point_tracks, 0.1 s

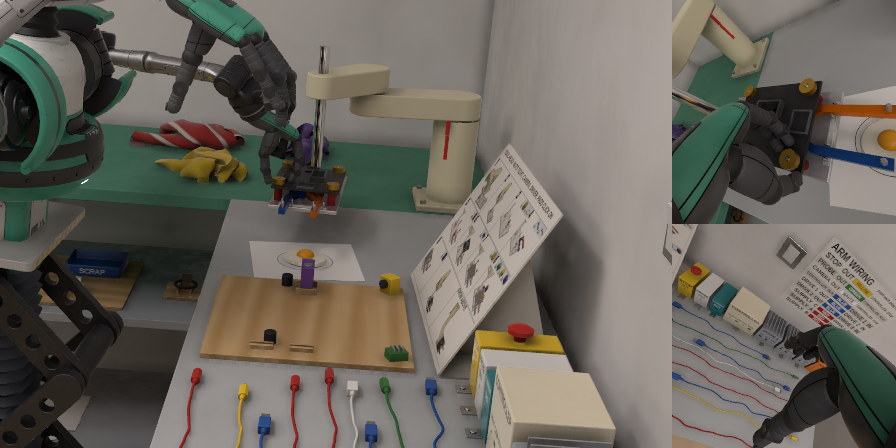R -114 -125 1195, -7 95 31, 100 9 -4, 96, tips 15 -12 123, 21 106 124, 4 106 125, -13 107 122, -28 104 102. L -109 -92 2151, -8 95 30, -82 11 -56, 31, tips 15 -23 124, 24 -69 125, 7 -70 125, -10 -42 59, -22 -41 53. Base. Camera 713, 8 -95 -31
0: (232.7, -7.7, 1.158)
1: (173.9, 101.5, 1.197)
2: (281.7, 110.8, 1.192)
3: (0.015, -0.012, 0.123)
4: (0.021, 0.106, 0.124)
5: (0.004, 0.106, 0.125)
6: (-0.013, 0.107, 0.122)
7: (-0.028, 0.104, 0.102)
10: (282.6, 114.1, 2.115)
11: (266.9, 176.4, 2.136)
12: (289.6, 174.2, 2.165)
13: (0.015, -0.023, 0.124)
14: (0.024, -0.069, 0.125)
15: (0.007, -0.070, 0.125)
16: (-0.010, -0.042, 0.059)
17: (-0.022, -0.041, 0.053)
base: (0.000, 0.000, 0.000)

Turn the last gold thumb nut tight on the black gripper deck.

0: (233.4, -7.3, 1.158)
1: (174.5, 101.9, 1.197)
2: (282.3, 111.2, 1.192)
10: (283.0, 113.8, 2.114)
11: (271.7, 177.6, 2.129)
12: (285.8, 172.1, 2.173)
15: (0.007, -0.071, 0.125)
16: (-0.010, -0.039, 0.063)
17: (-0.022, -0.040, 0.057)
